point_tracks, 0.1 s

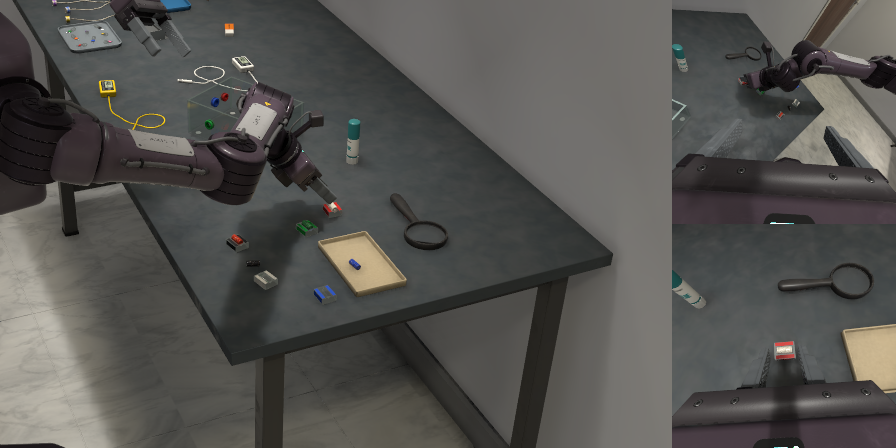R -22 -64 2155, 55 53 64, 39 52 -76, 37. L -308 -323 2060, 59 80 -9, -32 13 -94, 110. Camera 1172, 4 -84 -54
0: (287.2, 154.3, 2.078)
1: (317.9, 182.6, 2.176)
2: (329.2, 197.3, 2.133)
10: (130.5, -3.5, 2.072)
11: (151.0, 47.0, 2.000)
12: (183.7, 48.3, 2.121)

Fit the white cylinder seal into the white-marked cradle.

0: (292.4, 160.2, 2.090)
1: (322.7, 188.1, 2.189)
2: (334.0, 202.8, 2.145)
10: (130.4, -3.5, 2.072)
11: (150.9, 47.0, 2.000)
12: (183.6, 48.3, 2.122)
